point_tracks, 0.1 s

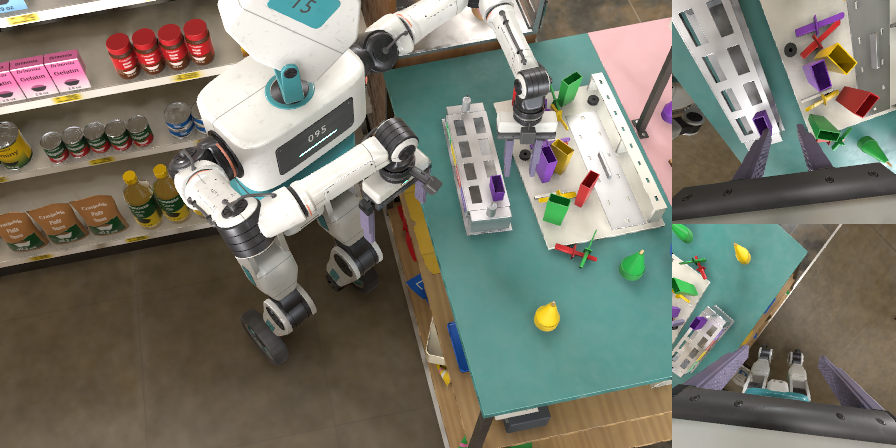R 120 -16 1579, 6 50 86, -76 58 -29, 128. L 441 -129 1874, 7 67 74, 100 1 -9, 48. Base. Camera 1728, -6 -50 -86
0: (394.7, 182.4, 1.475)
1: (421.0, 194.1, 1.600)
2: (366.8, 236.3, 1.558)
10: (524.2, 131.3, 1.785)
11: (532.9, 169.1, 1.871)
12: (504.3, 169.1, 1.877)
base: (0.000, 0.000, 0.000)

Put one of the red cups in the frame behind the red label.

0: (395.0, 182.6, 1.475)
1: (421.2, 194.2, 1.600)
2: (367.0, 236.4, 1.558)
10: (548.0, 131.5, 1.769)
11: (555.0, 169.0, 1.856)
12: (526.3, 164.3, 1.871)
